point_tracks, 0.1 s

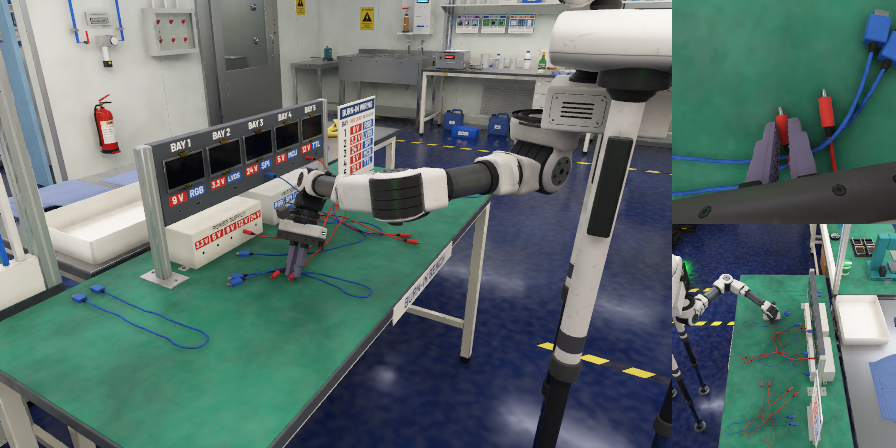R -104 116 1174, -21 97 -6, -91 -17 39, 11. Base. Camera 587, -1 -92 -39
0: (303.0, 222.8, 1.182)
1: (297.8, 272.3, 1.169)
2: (286.8, 269.6, 1.180)
base: (0.000, 0.000, 0.000)

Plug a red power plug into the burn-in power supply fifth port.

0: (305.2, 213.4, 1.179)
1: (295.8, 262.1, 1.168)
2: (289.0, 260.1, 1.178)
